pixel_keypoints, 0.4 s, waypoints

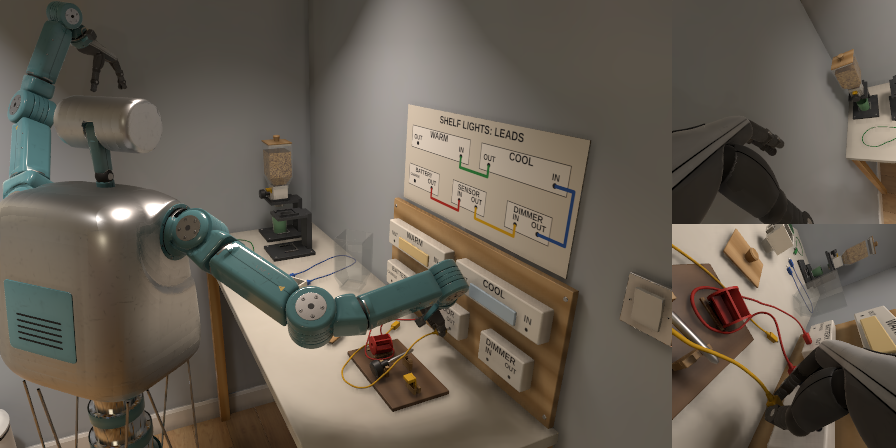R 239 246 1164, 37 81 46, -38 -32 87, 2, tips 15 34 124, 16 58 126, 7 45 63. L -689 -417 1505, 0 94 34, -34 32 -88, 96, tips 15 12 123, 21 -106 124, 4 -106 125. Base. Camera 706, 0 -94 -34

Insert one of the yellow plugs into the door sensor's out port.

R590595503605655506602650501t501510497i501491497m500500500 L267231500 B500500500
